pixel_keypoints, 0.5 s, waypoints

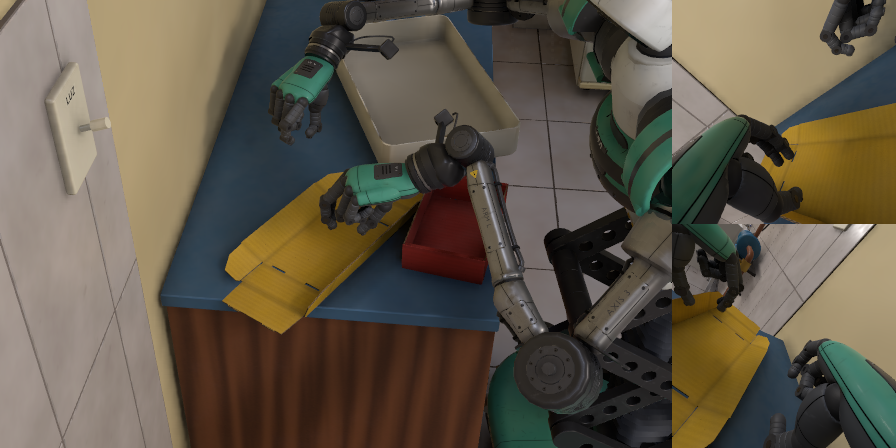R -61 -131 1526, -18 90 39, -49 26 -83, 27, tips 16 18 107, 16 77 108, 6 43 74, -10 40 66, -21 39 59. L 19 -3 1404, -35 71 61, 94 27 22, 32, tips 15 -23 124, 24 -70 125, 6 -70 125, -9 -40 66, -21 -39 60. Base. Camera 981, -1 -76 -65

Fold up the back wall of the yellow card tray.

R474271500470374501453382499t500500500i500500500m500500500r500500500l500500500 L550450458537543466506510479t500500500i500501500m500500500r500500500l500500499 B500500500
